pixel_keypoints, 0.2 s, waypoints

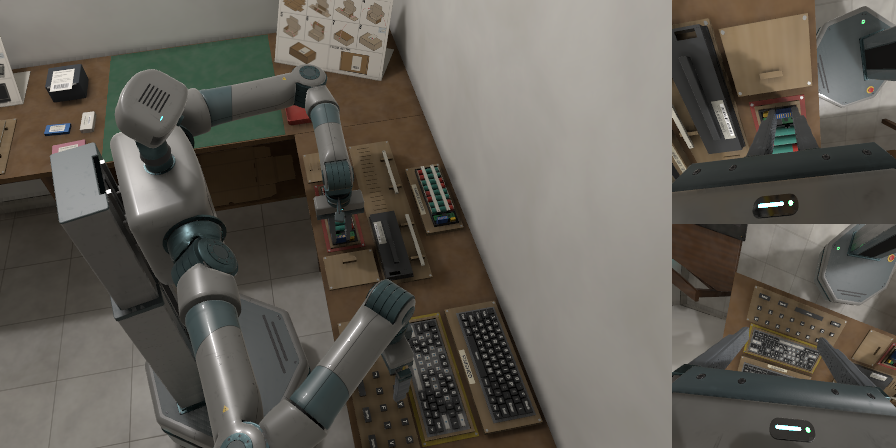R 102 294 1202, 3 60 80, -37 -73 57, 128. L 13 33 1666, 3 60 80, -98 16 -8, 29. Base. Camera 2191, -4 -60 -80

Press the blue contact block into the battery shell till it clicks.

R550671500563757500533664500 L502478502500518502507517501 B500500500
